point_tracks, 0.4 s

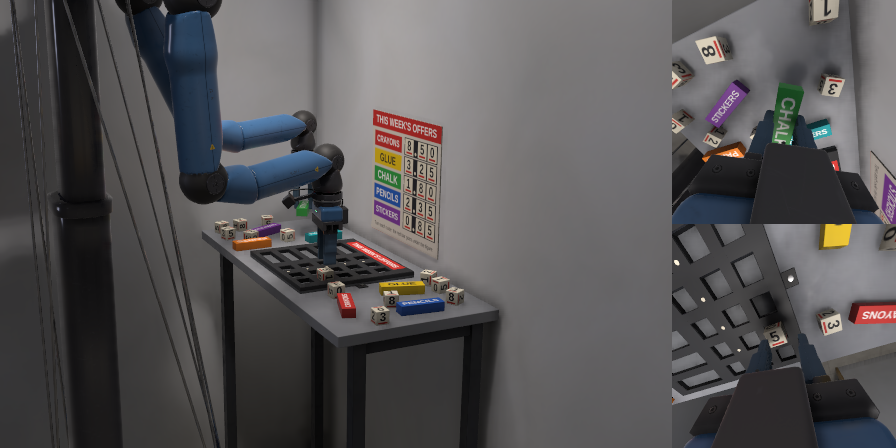R -21 74 2082, -1 97 25, 26 24 -94, 39. L -89 -56 2532, 0 97 25, 100 2 -9, 29. Base. Camera 663, 1 -97 -25
0: (326.3, 204.4, 2.052)
1: (322.7, 251.8, 2.109)
2: (329.1, 259.0, 2.054)
10: (302.6, 160.4, 2.502)
11: (311.7, 203.0, 2.530)
12: (294.2, 202.6, 2.534)
base: (0.000, 0.000, 0.000)

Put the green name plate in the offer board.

0: (330.2, 205.8, 2.022)
1: (333.9, 254.0, 2.079)
2: (325.3, 261.0, 2.025)
10: (304.9, 162.0, 2.392)
11: (313.4, 206.0, 2.425)
12: (296.8, 206.6, 2.419)
